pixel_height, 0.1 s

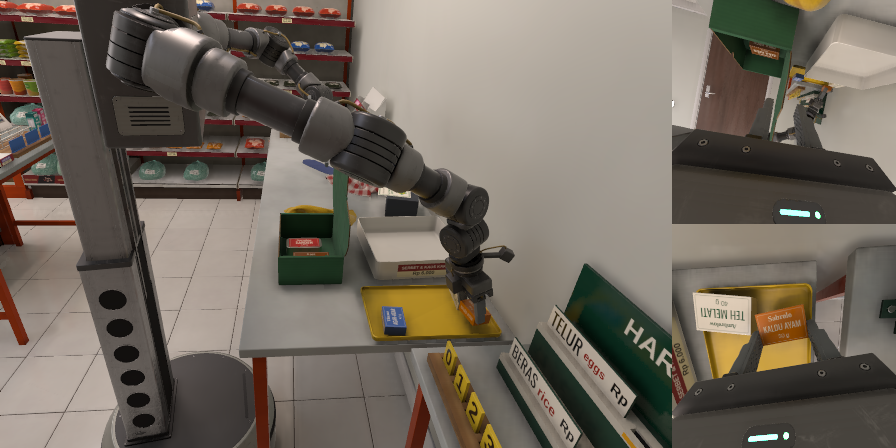R 340 580 721, 30 95 9, 28 0 -96, 61. L 14 420 1207, 9 49 -87, 100 0 10, 30. Base. Camera 635, 3 47 88, 100 -5 0

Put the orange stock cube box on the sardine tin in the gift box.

R471303066500500500497 L332161215
